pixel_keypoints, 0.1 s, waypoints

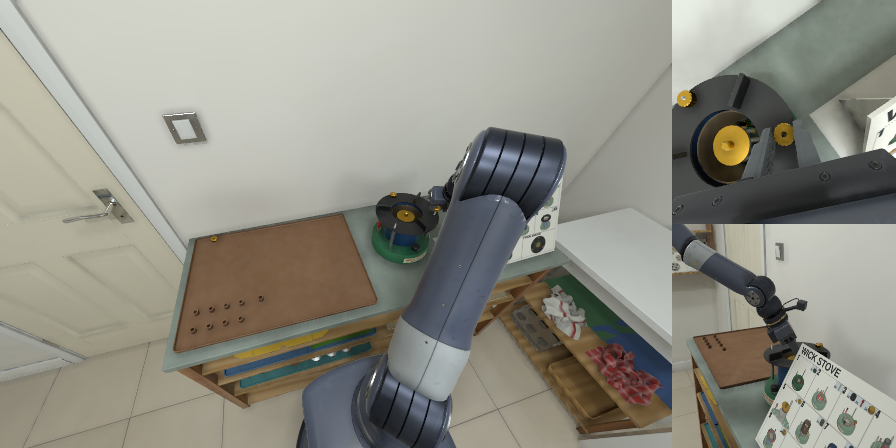R 345 -58 821, 2 26 97, 100 4 -4, 25. Base. Head -16 45. Camera 747, 0 -70 -71

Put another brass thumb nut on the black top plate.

R614457508596476506602477507 B500500500 E502500
